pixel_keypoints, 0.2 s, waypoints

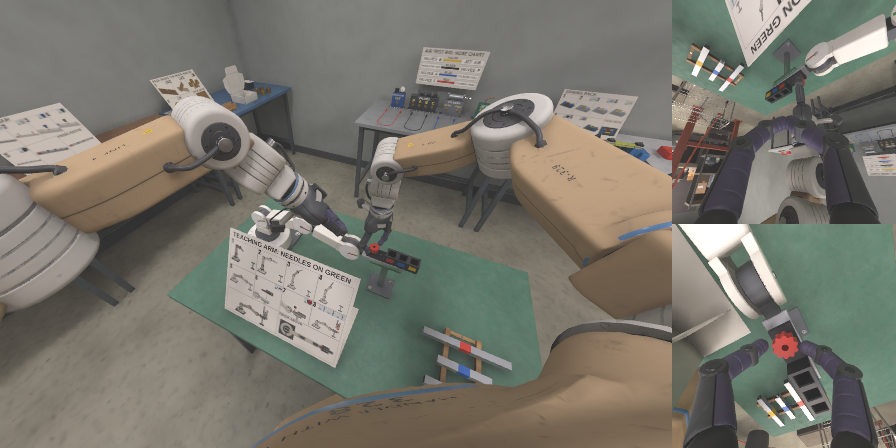R 119 68 699, 1 69 72, 82 -42 39, 36, tips 0 -26 146, 0 26 147. L 12 7 500, 55 40 73, -40 -64 66, 0, tips 0 8 146, 0 -1 145. Base. Camera 760, 0 -70 -72

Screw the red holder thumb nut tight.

R542491500533537499541525501t500500500i500500500 L470466500t500470481i500537470 B500500500
